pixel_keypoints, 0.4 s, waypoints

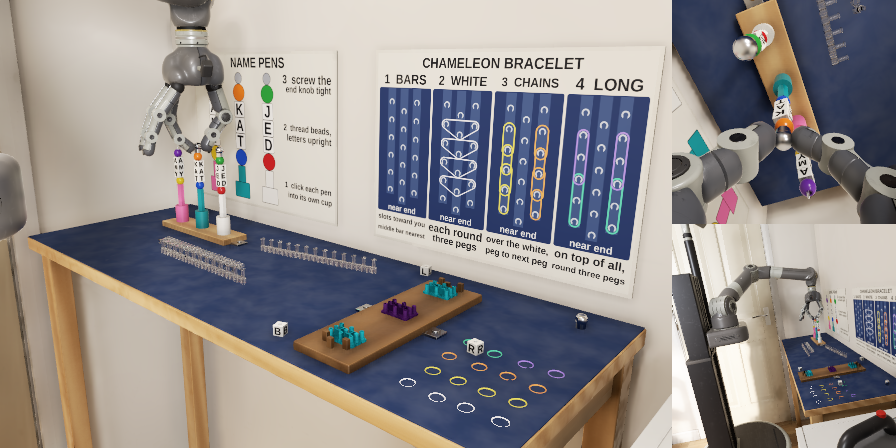R -267 -159 1172, -1 97 26, -91 10 -40, 10, tips 0 -18 176, 30 95 176, 0 15 177, -30 94 176. Base. Camera 336, 0 -97 -26

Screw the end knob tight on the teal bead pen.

R358279500367374499355375501t500499500i500500500m500501500 B500500499
